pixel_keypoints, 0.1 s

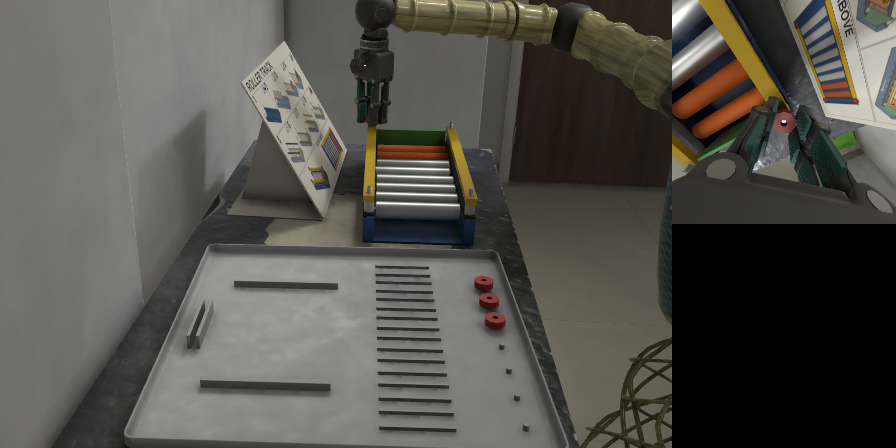R 83 -248 1666, -1 91 41, -64 -32 70, 25. Base. Camera 1335, 1 -91 -41

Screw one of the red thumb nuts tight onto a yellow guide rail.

R536260500537340505534337496 B500500500
